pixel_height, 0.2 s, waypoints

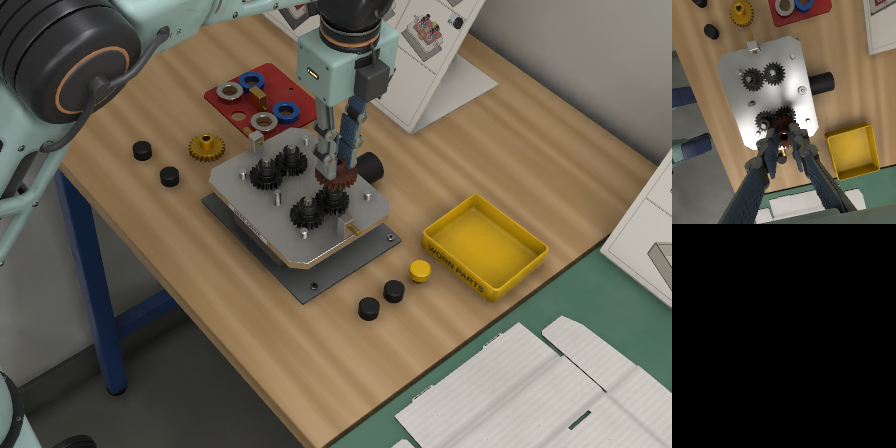R 48 780 788, -1 100 1, 76 0 65, 19. Base. Camera 939, 4 75 66, 100 -6 0

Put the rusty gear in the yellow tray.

R386159158500500499490 B500500500
